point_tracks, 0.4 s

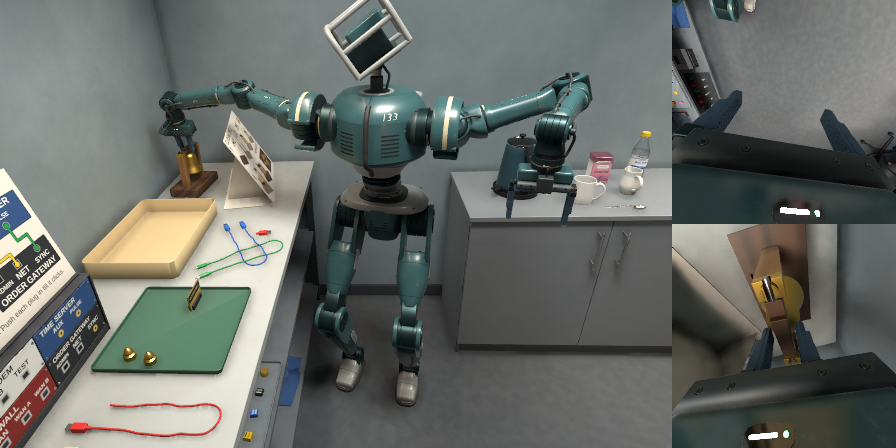R -596 -302 1784, 8 71 70, -99 -4 16, 31. L 473 -20 1050, 4 87 49, 95 12 -30, 110. Base. Camera 750, -4 -87 -49
0: (176.6, 121.7, 1.700)
1: (192.5, 147.9, 1.780)
2: (180.7, 147.7, 1.788)
10: (544.7, 167.0, 0.992)
11: (565.6, 217.7, 1.031)
12: (506.1, 211.4, 1.070)
base: (0.000, 0.000, 0.000)

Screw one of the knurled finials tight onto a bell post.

0: (175.0, 114.6, 1.681)
1: (191.0, 141.5, 1.759)
2: (179.0, 141.4, 1.767)
10: (544.7, 167.0, 0.992)
11: (565.7, 217.7, 1.031)
12: (506.1, 211.4, 1.070)
